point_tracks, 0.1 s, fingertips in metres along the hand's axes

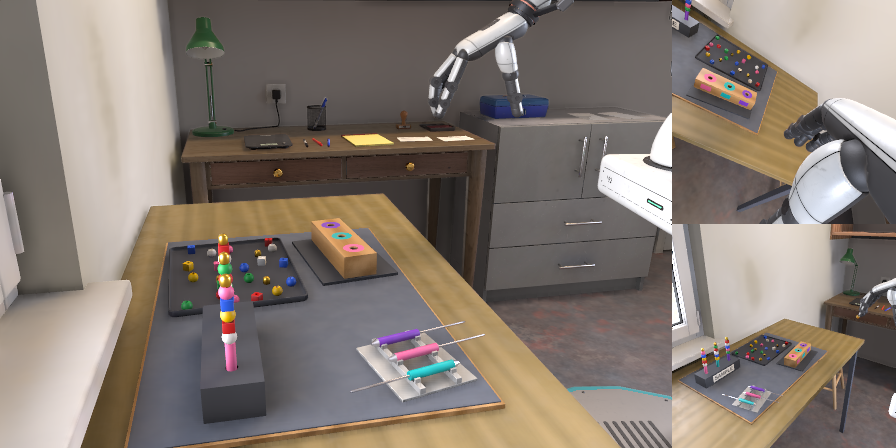R 295 -238 1185, 0 94 33, -100 1 -2, 136, tips 21 -15 175, 30 148 177, 6 149 178, -18 150 173, -40 147 146. Base. Camera 427, 0 -94 -33
0: (482.0, 47.7, 1.145)
1: (514.7, 107.9, 1.187)
2: (439.8, 108.4, 1.184)
3 thumb: (0.021, -0.015, 0.175)
4 index: (0.030, 0.148, 0.177)
5 middle: (0.006, 0.149, 0.178)
6 ring: (-0.018, 0.150, 0.173)
7 little: (-0.040, 0.147, 0.146)
base: (0.000, 0.000, 0.000)

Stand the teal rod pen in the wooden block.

0: (481.9, 47.9, 1.145)
1: (514.6, 108.0, 1.187)
2: (439.7, 108.5, 1.184)
4 index: (0.029, 0.148, 0.177)
5 middle: (0.006, 0.147, 0.178)
